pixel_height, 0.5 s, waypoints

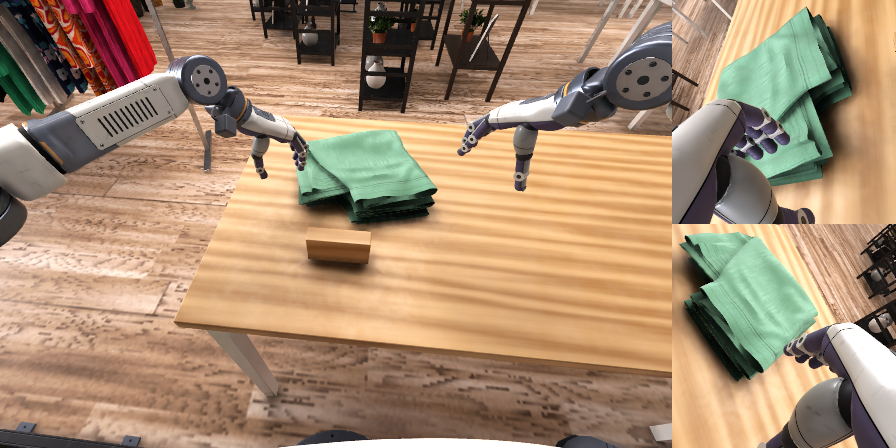R 269 328 409, 0 100 0, -56 0 83, 96, tips 15 -12 123, 21 104 125, 4 106 125, -13 107 121, -28 104 103. L -114 404 493, 0 100 0, -92 0 -40, 64, tips 15 -8 124, 21 -86 126, 4 -86 126, -13 -87 121, -28 -89 109. Base. Head -4 50. Camera 541, 0 77 64, 100 0 0

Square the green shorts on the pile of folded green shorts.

R490164214500500500499t500500500i500501500m500500500r500500500l500500500 L277159170500475500519t501511500i500490500m500490500r501490500l500492497 B500500500
